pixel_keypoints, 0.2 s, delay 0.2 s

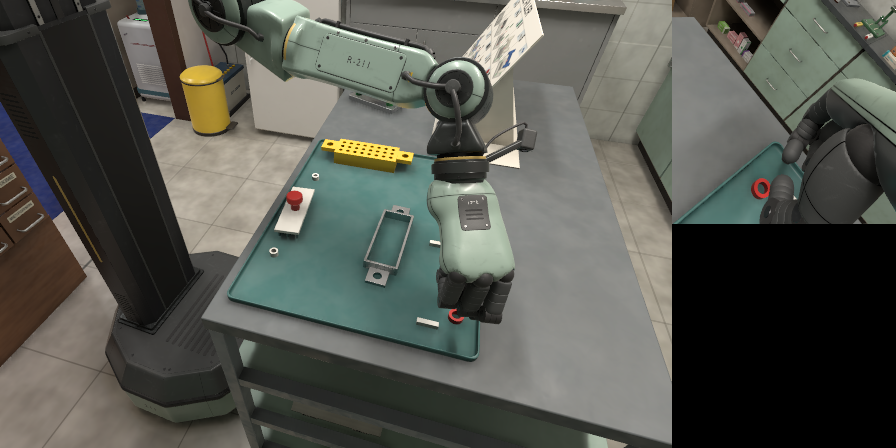R 170 100 541, -2 74 68, 9 67 -73, 6, tips 23 37 127, 25 72 128, 8 52 87, -13 49 78. Camera 1370, 1 -74 -68

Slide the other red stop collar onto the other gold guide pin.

R640553565615625559623654551t499496502i499507502m500501502r500500502
